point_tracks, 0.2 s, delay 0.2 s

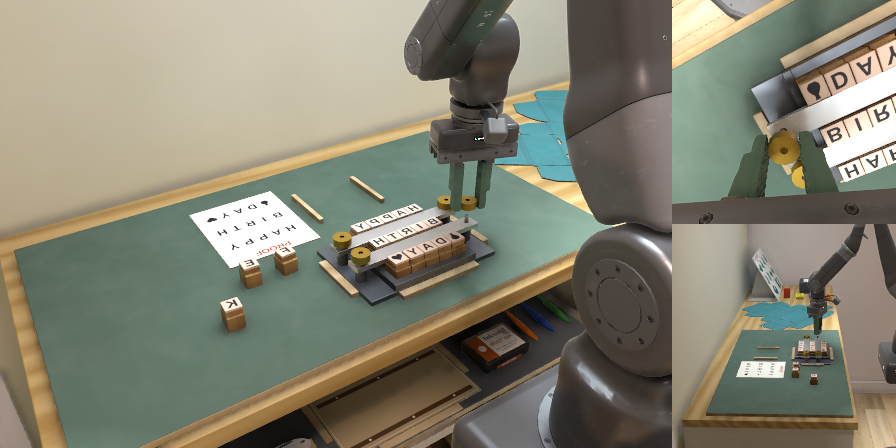R 191 -35 888, 3 85 52, -99 11 -12, 25. Base. Camera 528, -3 -85 -52
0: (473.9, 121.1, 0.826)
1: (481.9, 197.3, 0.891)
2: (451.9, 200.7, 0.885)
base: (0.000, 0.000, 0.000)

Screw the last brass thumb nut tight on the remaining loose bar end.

0: (473.6, 123.5, 0.828)
1: (473.2, 200.3, 0.891)
2: (460.0, 201.8, 0.889)
